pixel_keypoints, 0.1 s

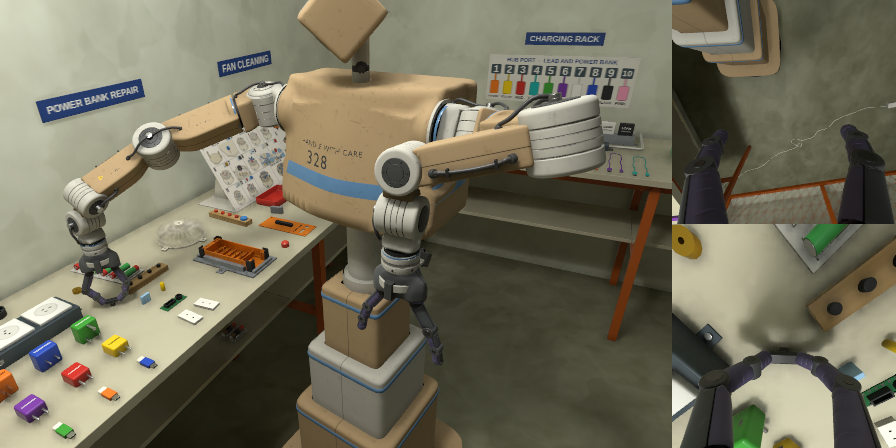R -598 198 1233, 4 89 45, 93 -20 30, 25, tips 0 -22 144, 0 20 145. L 106 196 791, 3 89 45, 79 25 -56, 126, tips 0 75 146, 0 -74 147. Base. Camera 1587, -4 -89 -46

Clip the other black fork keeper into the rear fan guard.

R264551499270610501282606498t500529486i500459476 L562582500 B500500500
